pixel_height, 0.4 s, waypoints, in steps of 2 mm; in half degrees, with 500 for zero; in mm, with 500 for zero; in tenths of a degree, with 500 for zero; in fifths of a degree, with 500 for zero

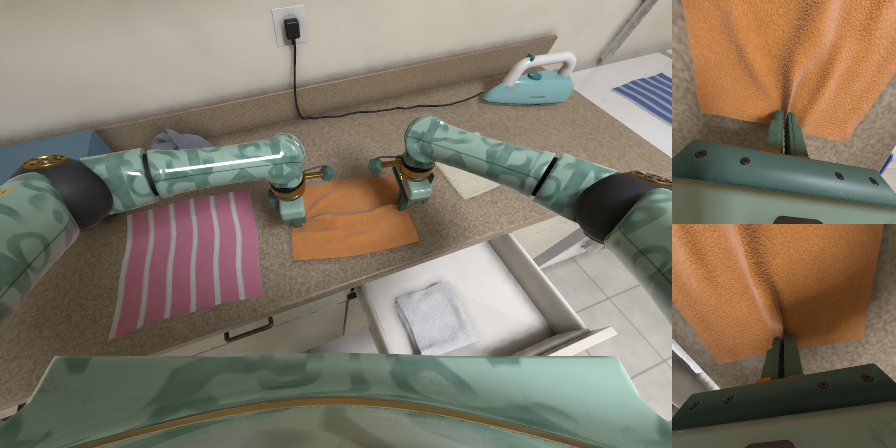R 165 546 399, -1 100 0, -18 -1 98, 4. L -94 545 349, 1 100 1, 18 1 -98, 4. Base. Head 0 58. Camera 1461, 0 85 53, 100 0 0

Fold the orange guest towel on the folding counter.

R402200466500500500497 L295216466500500501496 B500500500
